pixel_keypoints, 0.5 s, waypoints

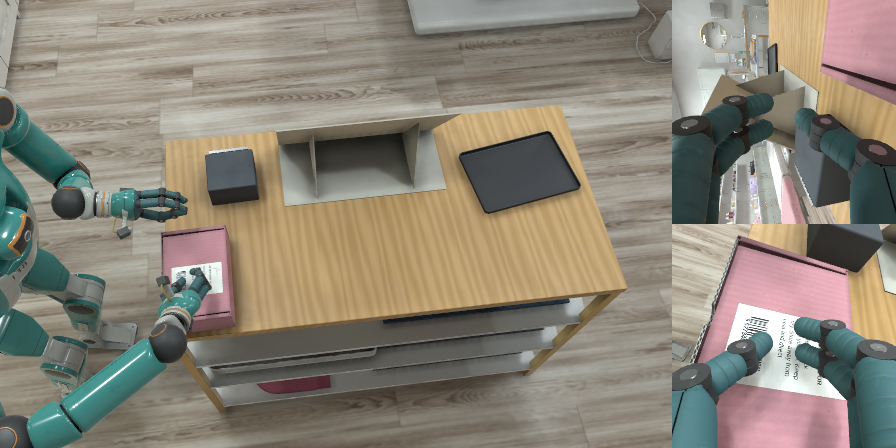R -326 124 1378, -5 -43 90, 92 -37 -13, 16, tips 0 -17 146, 12 16 146, -12 16 147. L -355 -36 1420, 97 4 25, -24 47 85, 16, tips 0 17 146, 12 -16 147, -12 -16 146. Base. Camera 2203, 1 -47 -88

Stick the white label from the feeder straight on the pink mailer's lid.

R344632515344592514362582513t500500500i500501500m500500500 L293458513347463504346453508t500500500i500500500m500500500 B500500500
